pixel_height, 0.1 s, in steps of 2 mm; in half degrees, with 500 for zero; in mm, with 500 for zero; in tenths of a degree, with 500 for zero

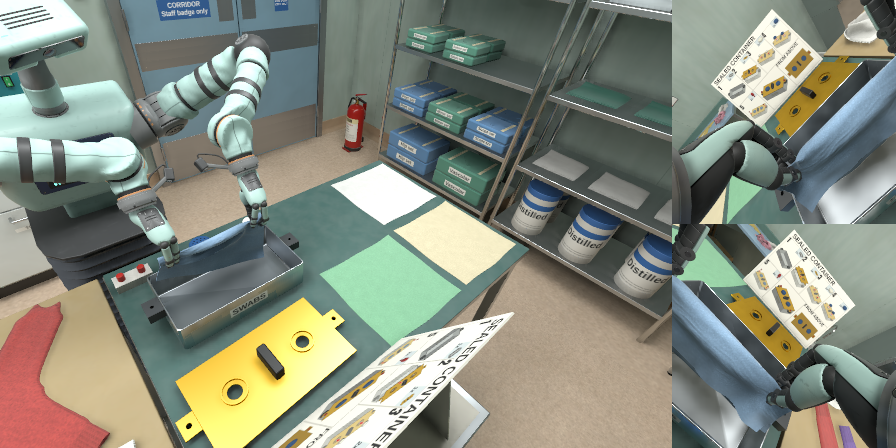R -294 531 493, 0 100 0, 65 0 -76, 2, tips 13 29 106, 19 43 106, 4 43 107. L -148 529 614, 0 100 -1, -65 0 76, 0, tips 13 -28 105, 21 -40 105, 4 -41 106. Base. Camera 1517, 4 65 76, 100 -6 0

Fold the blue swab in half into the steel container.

R170257493500500500498t501519494i498490496m500493496 L254221494t501483494i496509496m500506496 B500500500
